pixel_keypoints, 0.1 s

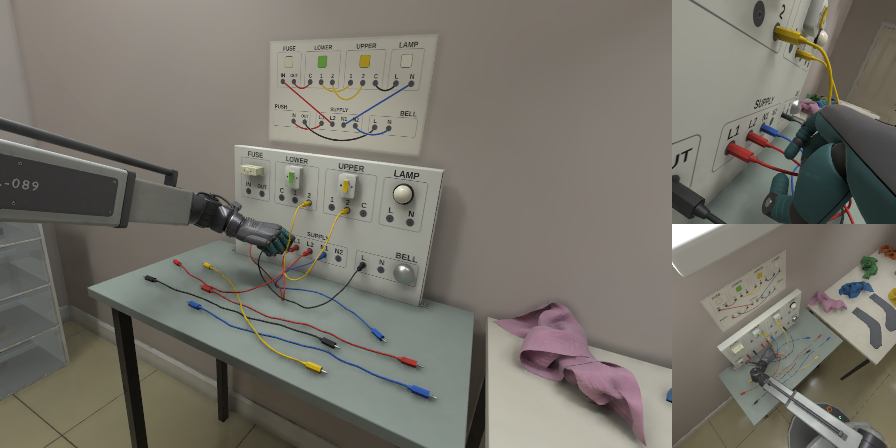R -142 81 841, 43 75 50, 89 -25 -39, 4, tips 18 30 104, 18 65 105, 6 35 83, -9 31 78, -18 32 69. Base. Camera 1191, 8 -95 -29

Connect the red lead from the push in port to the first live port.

R414490452436544457445541449t500499500i499501500m500501502r500500499l500500501
